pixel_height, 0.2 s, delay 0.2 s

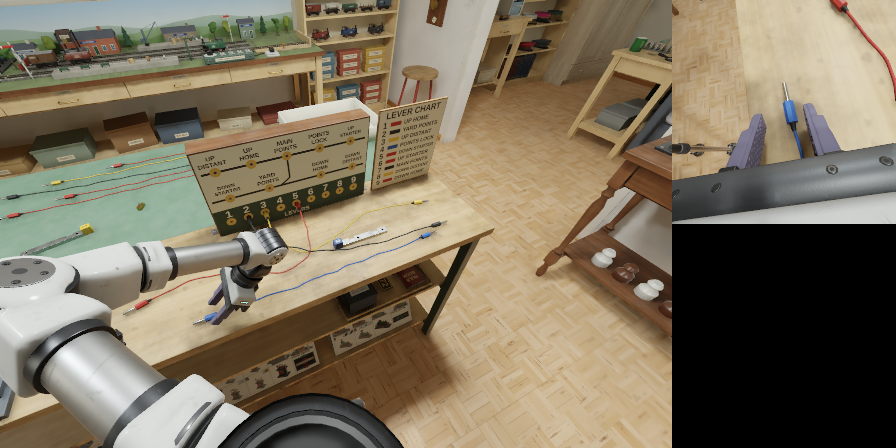R -285 625 334, -64 72 -27, -39 0 92, 44. Base. Head -12 45. Camera 663, 0 71 71, 100 0 0

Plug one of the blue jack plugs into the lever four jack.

R214310035500498501479 B500500500
